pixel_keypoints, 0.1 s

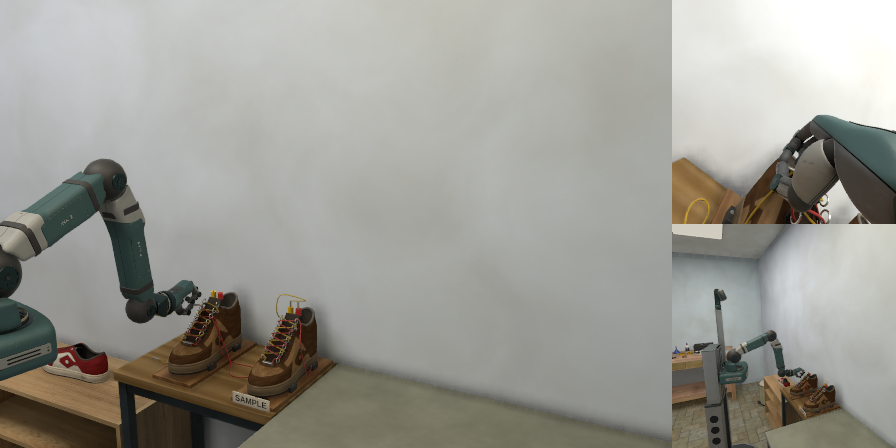R -403 234 1993, 31 55 77, 37 -82 44, 0, tips 18 38 106, 20 51 107, 7 44 66. Camera 876, 0 -97 -25

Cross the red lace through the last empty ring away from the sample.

R333572493348606497353597497t501502499i500497498m500500500
